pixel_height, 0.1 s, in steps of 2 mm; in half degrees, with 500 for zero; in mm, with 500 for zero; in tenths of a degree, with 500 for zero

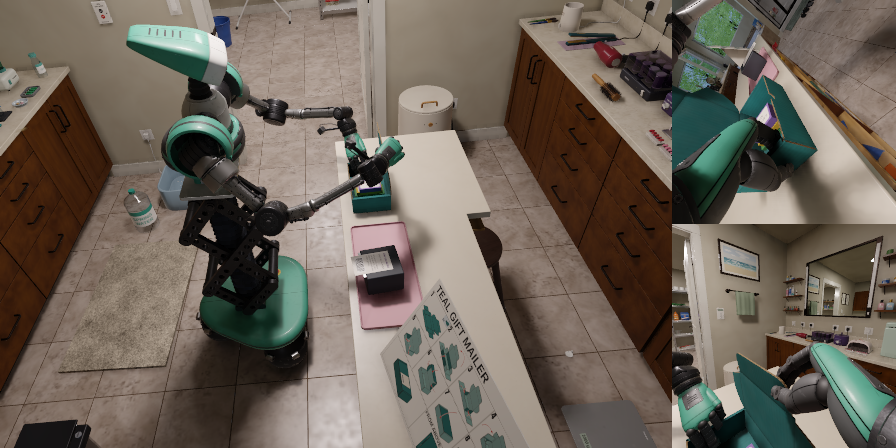R 86 890 1286, -7 63 78, 75 -48 45, 0, tips 20 40 124, 24 56 126, 8 48 124, -10 41 57, -21 40 52. L -2 1095 1462, 28 96 -4, -6 6 100, 4, tips 15 -40 124, 23 -59 124, 6 -59 124, -10 -43 57, -22 -41 52. Base. Camera 2007, -6 68 73, 100 8 0

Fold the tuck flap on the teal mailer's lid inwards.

R383151554500499481500t497528487i497485494m498492495r499501499l500500500 L358170453500500501496t504475488i499510496m499509496r500500498l500499499 B500500500
